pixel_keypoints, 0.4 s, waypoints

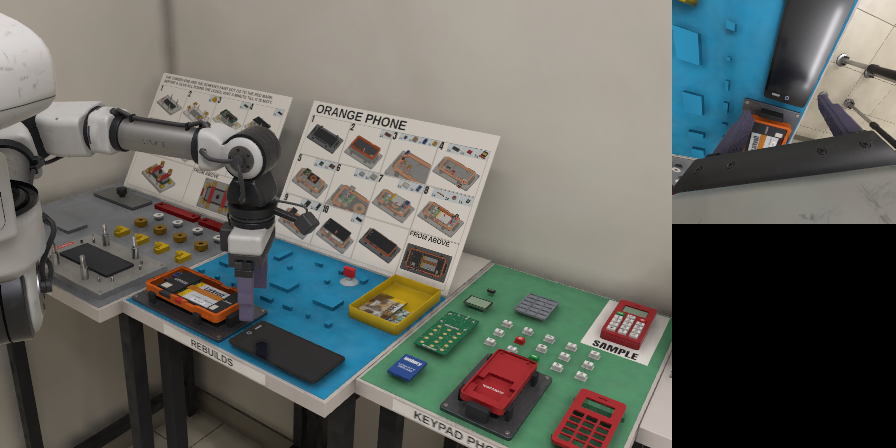R -124 108 964, -4 92 38, -9 38 -92, 90. Base. Camera 550, 3 -92 -39

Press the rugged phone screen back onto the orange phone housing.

R454520453475610450432659459 B500500500
